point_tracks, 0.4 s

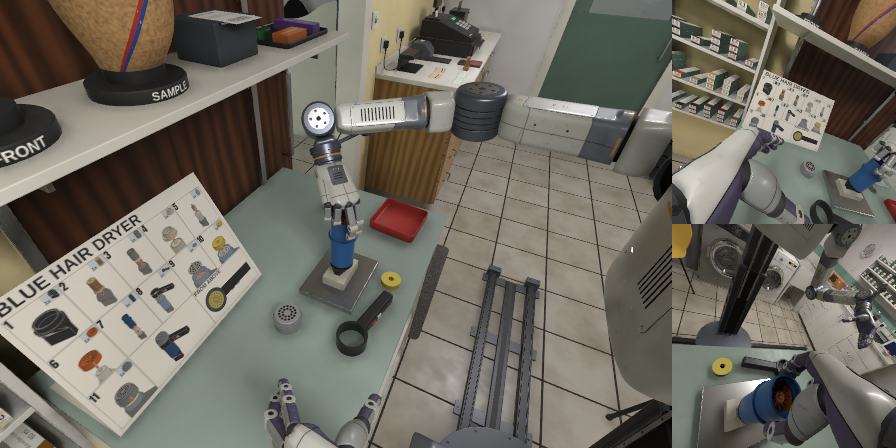R 17 -3 780, -3 76 65, 42 60 -68, 65, tips 15 7 124, 24 87 126, 6 87 126, -10 40 66, -21 40 59. L -10 220 447, 8 -17 98, 99 9 -6, 96, tips 15 12 123, 21 -106 124, 4 -106 125, -13 -107 122, -28 -104 102. Base. Camera 688, 3 -77 -64
0: (345.3, 176.0, 0.703)
1: (334.5, 210.7, 0.809)
2: (351.3, 233.6, 0.752)
3: (0.015, 0.007, 0.124)
4: (0.024, 0.087, 0.126)
5: (0.006, 0.087, 0.126)
6: (-0.010, 0.040, 0.066)
7: (-0.021, 0.040, 0.059)
10: (313.7, 480.1, 0.329)
11: (372.5, 401.6, 0.443)
12: (282.0, 390.1, 0.450)
13: (0.015, 0.012, 0.123)
14: (0.021, -0.106, 0.124)
15: (0.004, -0.106, 0.125)
16: (-0.013, -0.107, 0.122)
17: (-0.028, -0.104, 0.102)
base: (0.000, 0.000, 0.000)

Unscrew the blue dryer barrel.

0: (345.2, 175.8, 0.703)
1: (349.7, 210.9, 0.811)
2: (335.2, 233.2, 0.751)
3: (0.015, 0.006, 0.125)
4: (0.024, 0.087, 0.125)
7: (-0.022, 0.039, 0.060)
10: (314.4, 478.9, 0.329)
11: (372.9, 400.8, 0.443)
12: (282.5, 389.4, 0.451)
